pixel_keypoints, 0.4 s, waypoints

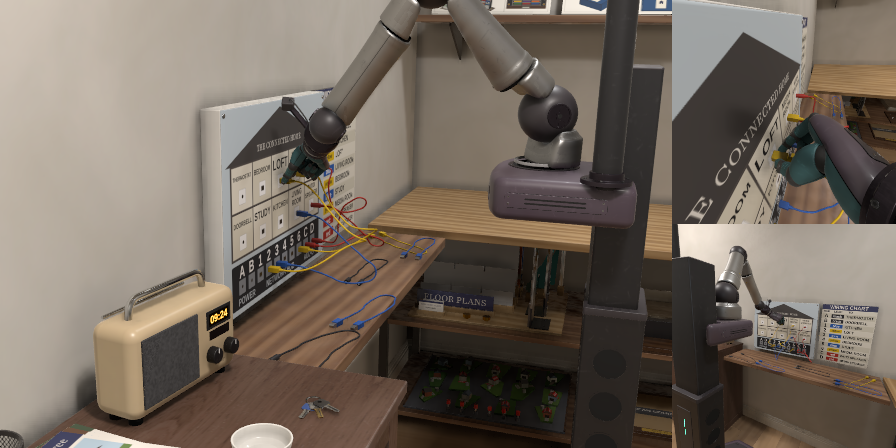R -112 -107 1777, -60 66 44, 35 -28 89, 2, tips 13 35 123, 16 58 126, 7 46 63, -10 43 55, -22 42 51. Base. Camera 624, 1 -97 -24

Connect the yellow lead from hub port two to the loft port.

R481375499448432497453428501t500498500i500502500m500500500r500500500l501500500 B500500500
